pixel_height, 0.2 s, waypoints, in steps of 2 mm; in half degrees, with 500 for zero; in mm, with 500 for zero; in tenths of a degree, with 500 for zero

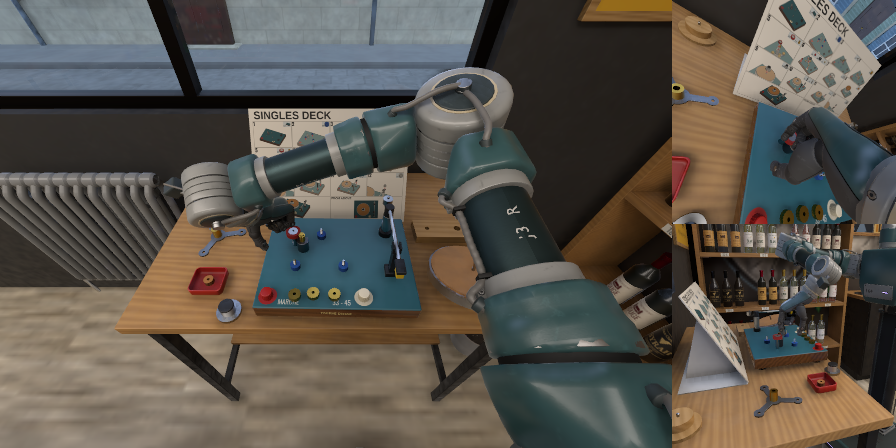R -139 425 380, 1 100 0, 36 0 93, 22, tips 15 21 125, 15 73 126, 7 43 74, -10 40 66, -21 39 59. Base. Camera 1346, 0 71 70, 100 0 0

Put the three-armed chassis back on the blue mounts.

R254231454501483500501t500500500i500500500m500500499r500500500l500500500
